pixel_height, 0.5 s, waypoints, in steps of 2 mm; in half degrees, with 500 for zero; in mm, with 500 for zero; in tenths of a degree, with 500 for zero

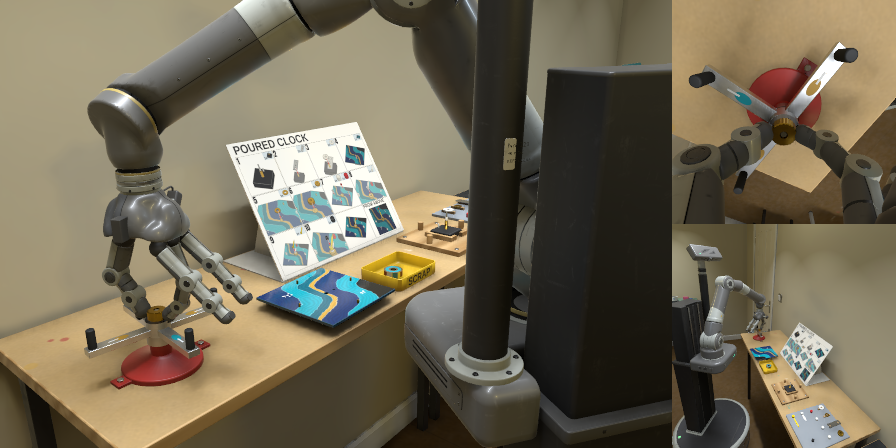R -271 359 768, 0 100 0, 97 0 -25, 21, tips 0 -23 175, 30 126 156, 0 21 178, -30 126 156. Base. Camera 1315, -1 30 95, 100 2 0

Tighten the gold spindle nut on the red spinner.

R155305479500507501485t500522490i500501500m500465483r500500500 B500500500
